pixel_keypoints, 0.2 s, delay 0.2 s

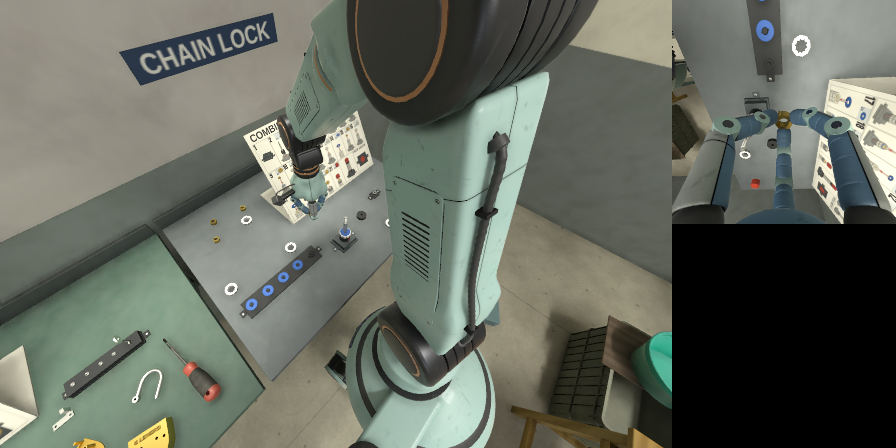R -67 -36 654, 0 58 81, -24 -79 56, 15, tips 0 -16 146, 14 8 146, -12 7 146. Base. Camera 672, 0 -58 -82

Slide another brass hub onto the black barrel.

R505427473504480483505472472t500511495i486492492m515492492 B500500500
